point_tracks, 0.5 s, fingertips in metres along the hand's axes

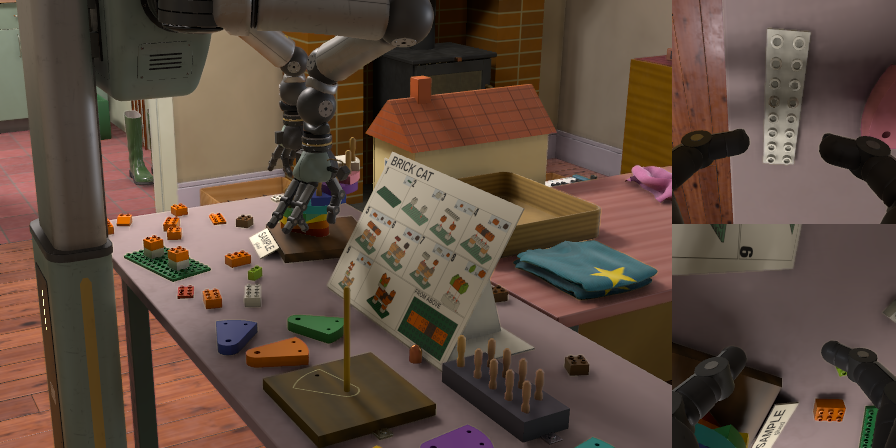R -37 -8 1969, 0 95 31, -74 21 -64, 53, tips 0 -36 145, 23 100 132, 0 34 146, -23 100 132. L -106 -117 2544, 0 95 31, 48 27 -83, 44, tips 0 32 129, 23 -98 133, 0 -30 130, -23 -102 129. Base. Camera 757, -1 -95 -32
0: (316.1, 161.2, 1.932)
1: (330.1, 215.1, 1.993)
2: (302.9, 222.8, 1.946)
3 thumb: (0.000, -0.036, 0.145)
4 index: (0.023, 0.100, 0.132)
5 middle: (0.000, 0.034, 0.146)
6 ring: (-0.023, 0.100, 0.132)
10: (293.7, 133.1, 2.507)
11: (299.9, 181.1, 2.517)
12: (288.9, 175.5, 2.570)
13 thumb: (0.000, 0.032, 0.129)
14 index: (0.023, -0.098, 0.133)
15 middle: (0.000, -0.030, 0.130)
16 ring: (-0.023, -0.102, 0.129)
base: (0.000, 0.000, 0.000)

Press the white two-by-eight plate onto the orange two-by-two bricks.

0: (316.1, 161.2, 1.932)
1: (330.3, 215.1, 1.993)
2: (302.7, 222.8, 1.946)
3 thumb: (0.000, -0.037, 0.145)
4 index: (0.023, 0.103, 0.128)
5 middle: (0.000, 0.035, 0.146)
6 ring: (-0.023, 0.103, 0.128)
10: (293.3, 145.5, 2.518)
11: (299.8, 193.2, 2.527)
12: (288.9, 187.4, 2.581)
14 index: (0.023, -0.103, 0.129)
